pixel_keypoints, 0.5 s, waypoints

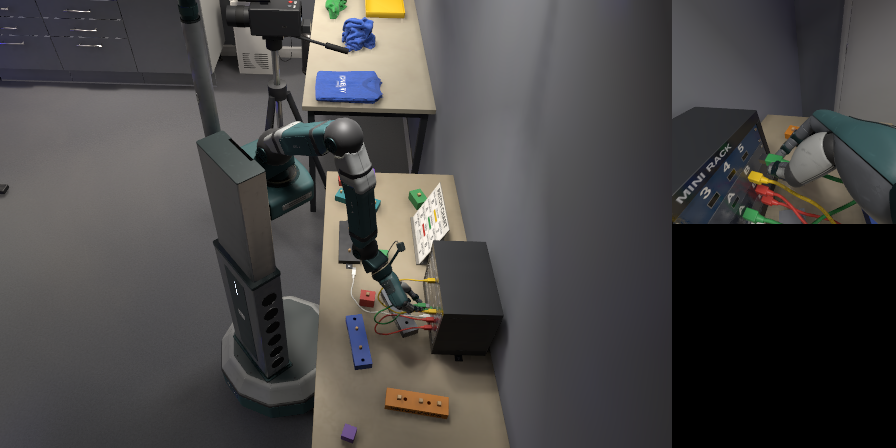R 245 242 1484, 74 45 50, -2 76 -65, 1, tips 17 34 124, 16 56 125, 7 45 62. Base. Camera 1423, 2 -69 -73

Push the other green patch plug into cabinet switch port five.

R556600511587617502587623505t504531486i506471485m500500500 B501500500
